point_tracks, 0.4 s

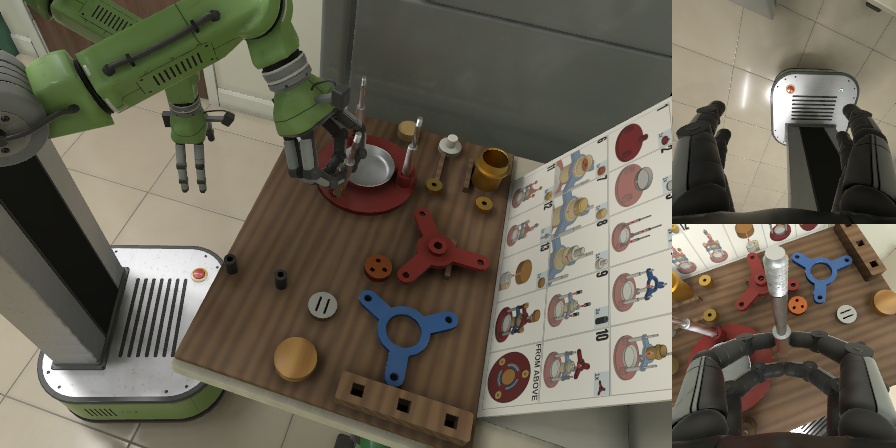R 6 -66 718, 42 77 47, -62 63 -48, 9, tips 18 -14 130, 18 11 131, -18 5 130, -18 -6 130. L -301 -139 1100, -6 58 81, 2 81 -58, 126, tips 18 74 147, 18 -74 147, -18 -74 147, -18 74 147. Base. Camera 1526, 6 -58 -81
0: (301.6, 101.7, 0.661)
1: (345.6, 170.5, 0.725)
2: (333.1, 182.4, 0.711)
3: (0.018, -0.014, 0.130)
4: (0.018, 0.011, 0.131)
5: (-0.018, 0.005, 0.130)
6: (-0.018, -0.006, 0.130)
10: (187.7, 118.3, 1.002)
11: (192.7, 185.2, 1.057)
12: (201.8, 135.6, 1.142)
13: (0.018, 0.074, 0.147)
14: (0.018, -0.074, 0.147)
15: (-0.018, -0.074, 0.147)
16: (-0.018, 0.074, 0.147)
base: (0.000, 0.000, 0.000)

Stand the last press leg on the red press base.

0: (282.7, 98.3, 0.711)
1: (337.0, 152.8, 0.774)
2: (332.6, 161.7, 0.762)
3: (0.018, -0.005, 0.125)
4: (0.018, -0.002, 0.123)
5: (-0.018, -0.006, 0.122)
6: (-0.018, 0.006, 0.122)
